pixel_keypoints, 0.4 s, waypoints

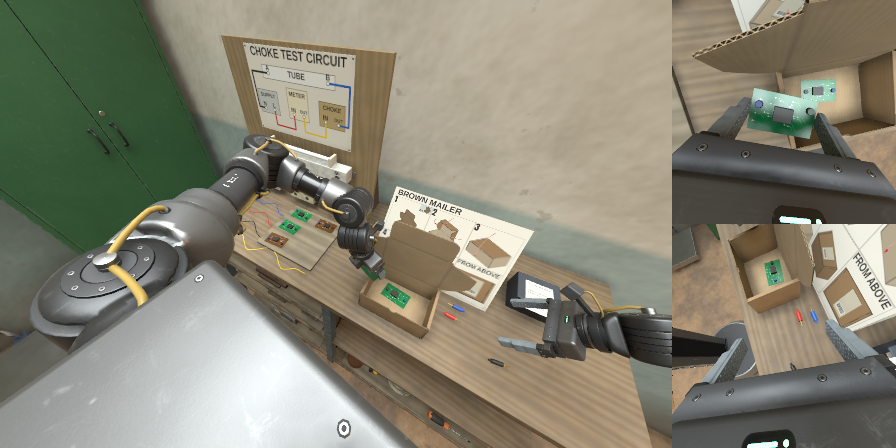R 424 235 541, -49 23 84, 65 -55 53, 110. L 112 131 719, 31 49 82, 58 59 -57, 89. Base. Camera 750, 0 -69 -72

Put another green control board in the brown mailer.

R743656499 L560565478575596494549567479 B500500500
